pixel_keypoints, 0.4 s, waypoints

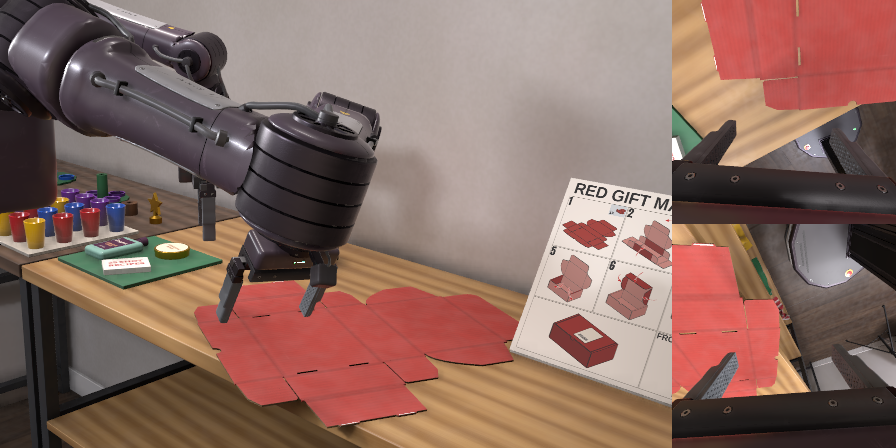R -90 110 1083, -34 75 57, -85 1 -52, 110. L -220 3 1415, -1 98 21, 21 21 -95, 110. Base. Camera 543, 3 -96 -26

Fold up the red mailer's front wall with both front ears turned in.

R435496541434573549374624519 L369397500 B500500500
